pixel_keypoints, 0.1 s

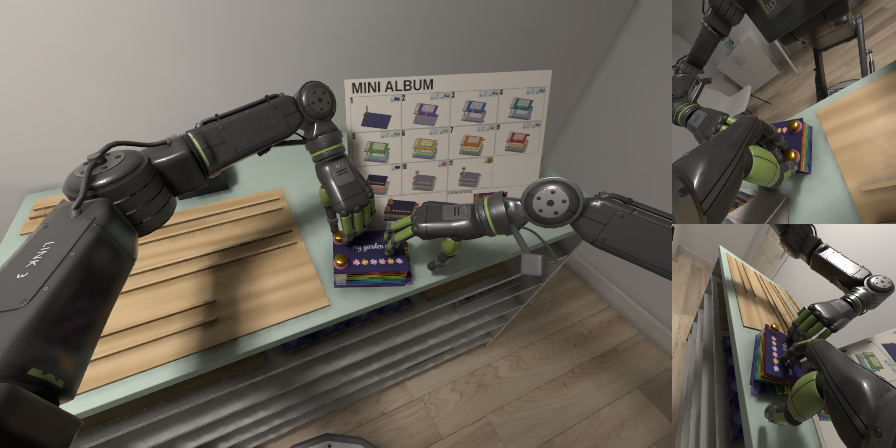R 138 58 530, -25 60 76, -92 -38 -1, 67, tips 15 6 124, 24 88 125, 6 88 125, -10 40 66, -21 39 59. L 9 13 550, 2 70 71, -54 -59 60, 11, tips 20 -34 124, 19 -67 126, 3 -54 124, -13 -56 122, -28 -59 109. Base. Head 6 46. Camera 1269, 0 -70 -72

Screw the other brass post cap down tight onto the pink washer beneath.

R605496531594569519556549526t500500500i500500500m499484501r500500500l500500500 L504435496499503500510522492t499506499i501493500m500493500r500493499l500492500 B500500500
